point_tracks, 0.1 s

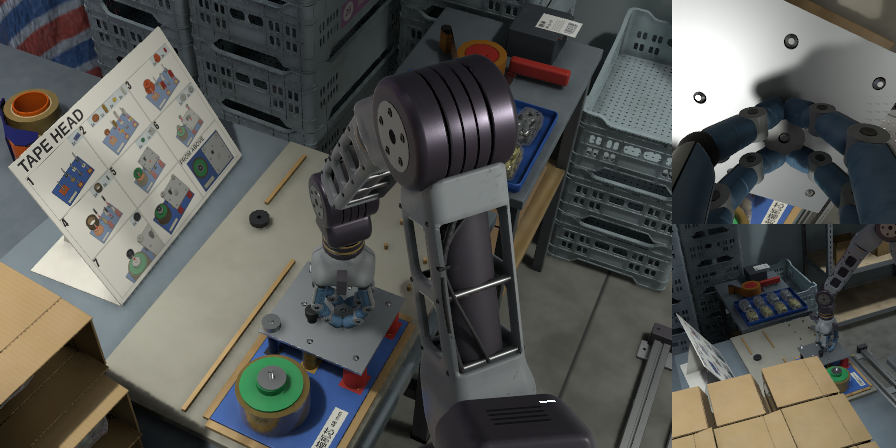R 11 133 1346, 0 69 72, 100 4 -4, 0, tips 19 -6 146, 18 7 146, -18 7 146, -18 -6 146. Base. Camera 1169, 0 -69 -72
0: (342.3, 258.2, 1.259)
1: (335.6, 309.4, 1.346)
2: (348.6, 310.0, 1.346)
3: (0.019, -0.006, 0.146)
4: (0.018, 0.007, 0.146)
5: (-0.018, 0.007, 0.146)
6: (-0.018, -0.006, 0.146)
base: (0.000, 0.000, 0.000)

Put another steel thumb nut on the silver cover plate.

0: (342.4, 256.0, 1.254)
1: (332.3, 307.5, 1.341)
2: (352.0, 308.1, 1.340)
3: (0.018, -0.016, 0.146)
4: (0.018, 0.016, 0.146)
5: (-0.018, 0.016, 0.146)
6: (-0.018, -0.016, 0.146)
